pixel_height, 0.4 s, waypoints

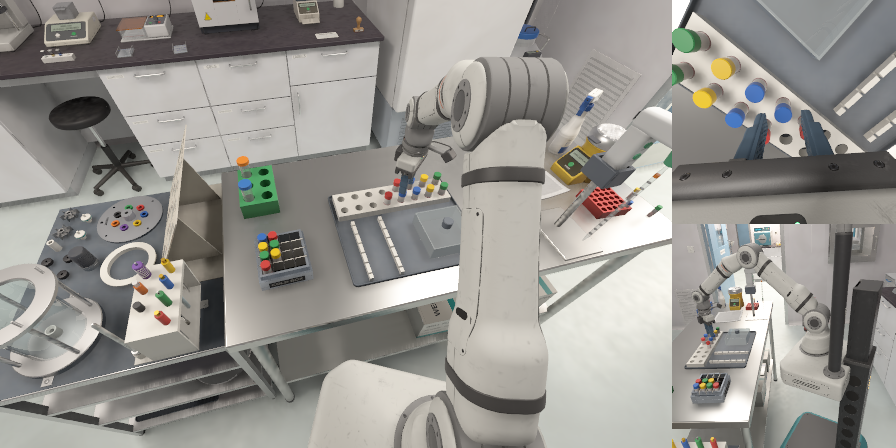R 200 605 634, 0 100 0, -53 0 -85, 37. Base. Head 13 51. Camera 700, 0 78 63, 100 0 0

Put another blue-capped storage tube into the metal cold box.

R404192060500499500500 B500500500
